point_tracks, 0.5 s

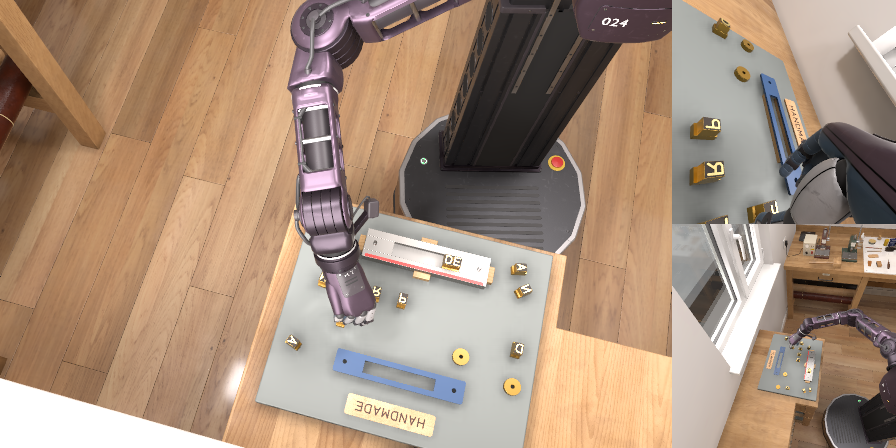R 26 129 1010, -10 41 91, 48 82 -32, 24, tips 13 14 105, 12 64 106, 6 37 62, -8 33 55, -18 33 50. Base. Camera 1071, 0 -35 -94
0: (362.7, 279.9, 0.901)
1: (344.9, 293.5, 1.017)
2: (358.6, 317.4, 1.003)
3: (0.013, 0.014, 0.105)
4: (0.012, 0.064, 0.106)
5: (0.006, 0.037, 0.062)
6: (-0.008, 0.033, 0.055)
7: (-0.018, 0.033, 0.050)
base: (0.000, 0.000, 0.000)

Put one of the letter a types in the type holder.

0: (316.7, 286.5, 0.931)
1: (282.3, 328.5, 1.010)
2: (304.9, 344.9, 1.001)
3: (0.013, 0.014, 0.104)
4: (0.013, 0.065, 0.105)
7: (-0.017, 0.033, 0.050)
